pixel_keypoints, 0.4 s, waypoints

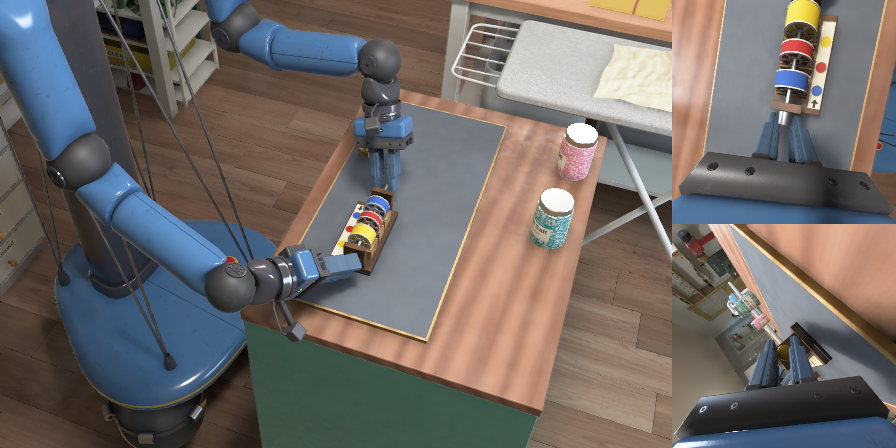R 20 70 1316, 80 -11 59, -49 44 75, 20. L 91 -73 1439, 8 93 37, -90 -9 42, 18. Base. Camera 1069, 0 -68 -73

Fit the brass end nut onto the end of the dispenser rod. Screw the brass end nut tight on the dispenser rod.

R455570497515555508508561497 L541343503544438498554439502 B500499500
